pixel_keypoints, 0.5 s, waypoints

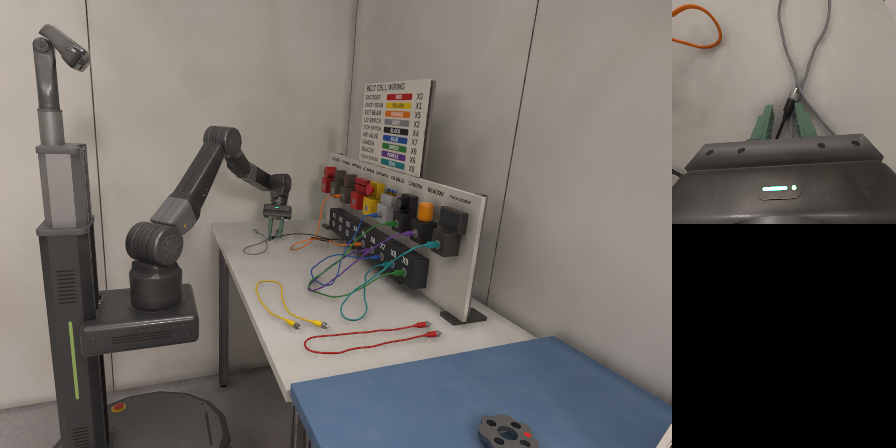R -247 43 1716, -8 96 -27, -100 -8 4, 30. Base. Camera 1328, 7 -97 -25

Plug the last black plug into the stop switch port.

R442473502441516502435515502 B501500500
